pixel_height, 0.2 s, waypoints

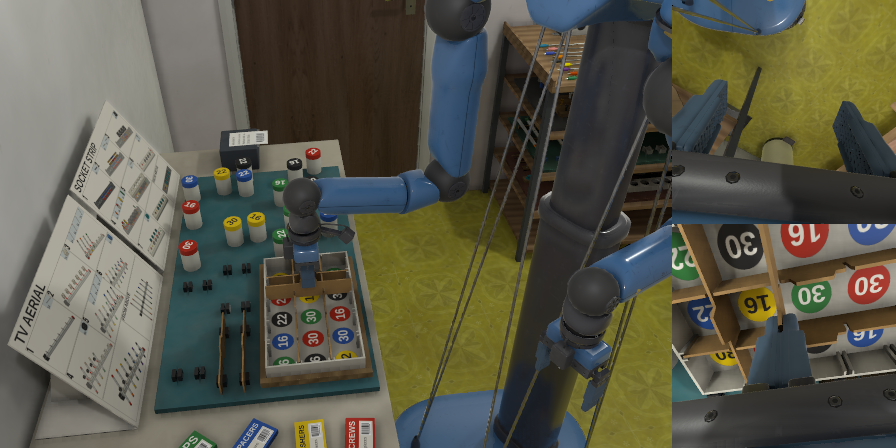R -90 943 998, -1 100 1, 10 1 -99, 2. L 376 925 704, 0 100 0, 54 0 -84, 94. Base. Camera 1042, -2 62 78, 100 3 0

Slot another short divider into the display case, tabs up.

R307284086500500500498 B500500500
